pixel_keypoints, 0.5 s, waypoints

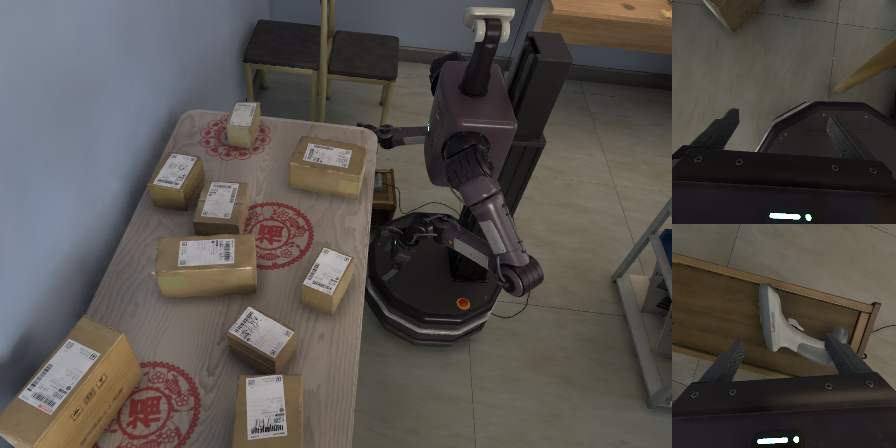R 91 -255 2247, -16 40 90, 94 -21 26, 100. L 165 126 1780, -42 57 71, 8 -75 66, 110. Base. Camera 1865, 6 -66 -75

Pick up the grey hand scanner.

R513392548498419545518413541 L567526500549532500548579500
